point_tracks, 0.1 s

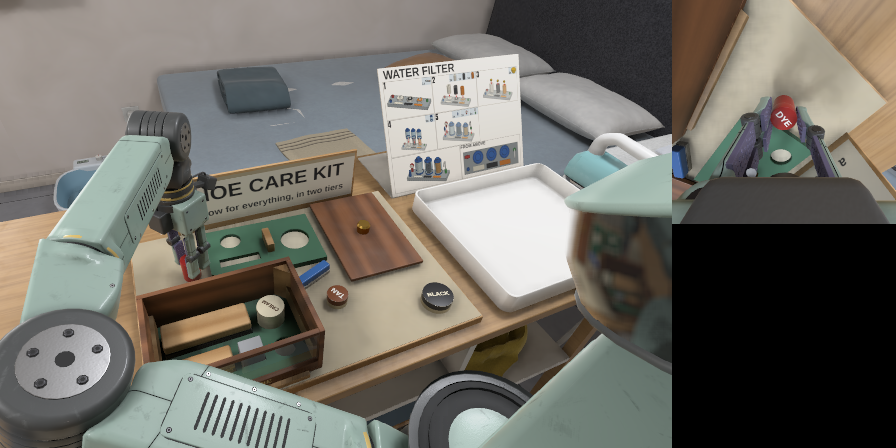R -262 62 750, -7 76 65, -87 -36 33, 30. Base. Camera 1458, 6 -76 -65
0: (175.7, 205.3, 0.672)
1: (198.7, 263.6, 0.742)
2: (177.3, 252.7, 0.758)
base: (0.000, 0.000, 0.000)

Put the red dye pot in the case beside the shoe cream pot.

0: (175.4, 204.3, 0.670)
1: (197.0, 262.0, 0.742)
2: (178.5, 252.7, 0.756)
